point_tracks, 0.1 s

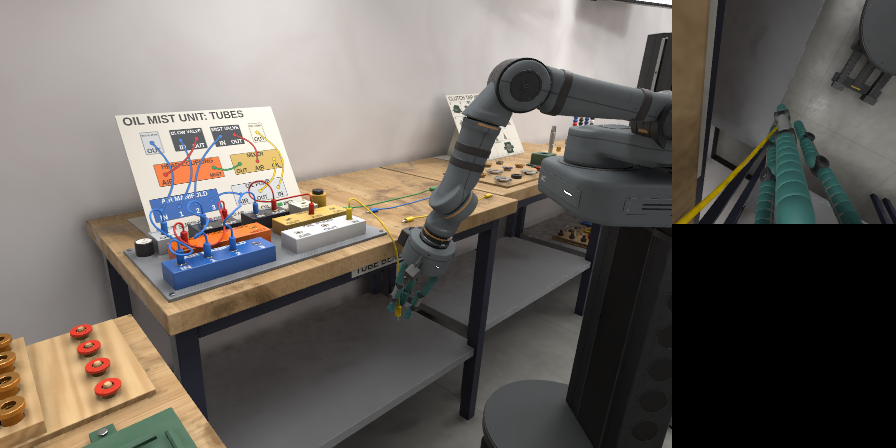R 152 191 1026, -26 80 54, 95 10 31, 32. Base. Camera 1184, 0 -94 -33
0: (419.2, 266.7, 0.961)
1: (390.3, 304.8, 1.018)
2: (410.3, 305.7, 1.034)
base: (0.000, 0.000, 0.000)

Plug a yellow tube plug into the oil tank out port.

0: (419.3, 266.6, 0.962)
1: (392.4, 304.9, 1.020)
2: (408.1, 305.7, 1.032)
